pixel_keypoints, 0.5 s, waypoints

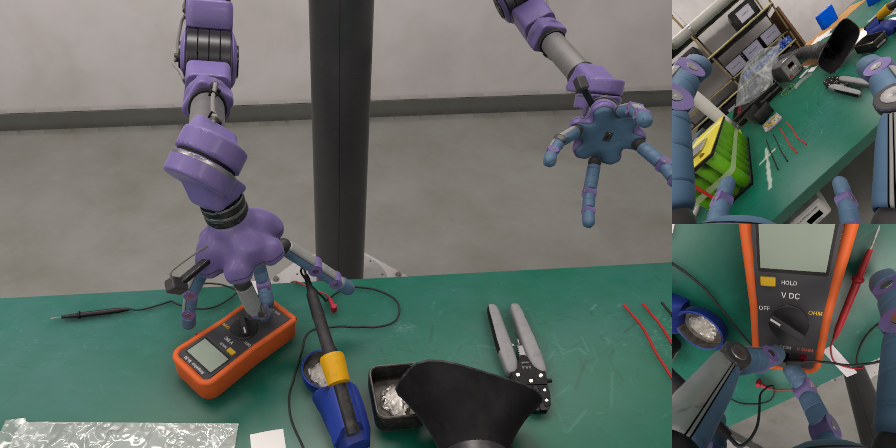R -108 126 912, 20 76 62, -8 -61 78, 6, tips 0 -12 178, 121 0 174, -1 13 178, -129 0 171. L 477 -87 1020, -22 66 -72, -97 -23 8, 195, tips 0 110 179, 110 0 179, 0 -110 179, -110 0 179. Camera 723, 0 -78 -62

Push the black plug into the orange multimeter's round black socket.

R405539507429631510429617505t500532475i497500501m502455460r501500500 L768365500
